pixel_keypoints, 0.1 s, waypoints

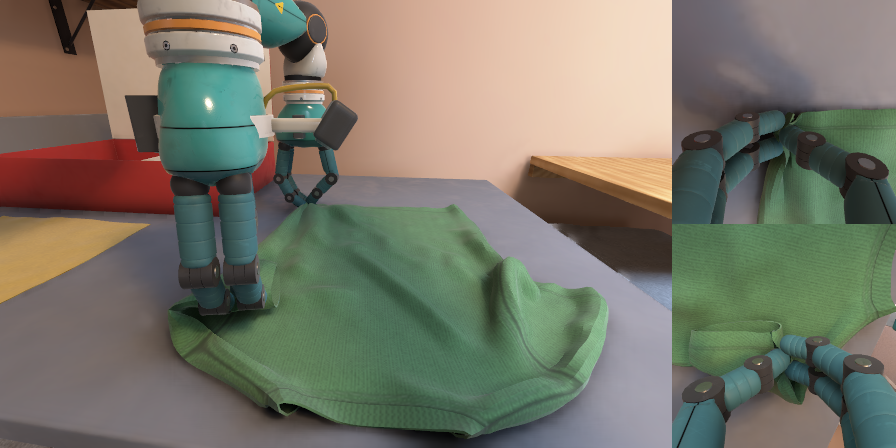R -71 48 221, 0 93 37, 12 37 -92, 0, tips 0 -4 142, 12 5 144, -12 7 145. L -47 -40 486, 0 93 37, 99 5 -13, 0, tips 0 5 142, 12 -8 145, -12 -7 144. Base. Head 8 22. Camera 963, 0 -93 -37

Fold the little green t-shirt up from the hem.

R379325486406574489401596488t500516491i500487494m500487494 L467343496476458499464457498t500486492i500514494m500513494 B500500500 E502499
